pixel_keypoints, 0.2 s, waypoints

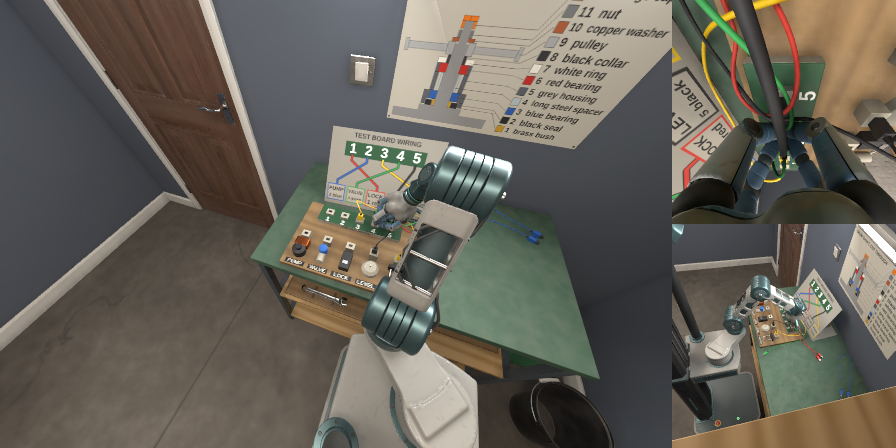R 164 -11 818, -41 43 81, -84 17 -51, 8, tips 0 -9 158, 11 0 158, 0 18 156, -19 0 156. Base. Head 20 52. Camera 707, 0 -62 -79

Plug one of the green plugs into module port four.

R563468500546494497542495505t500523486i467500476m500470481r530500481 B500500500 E498499
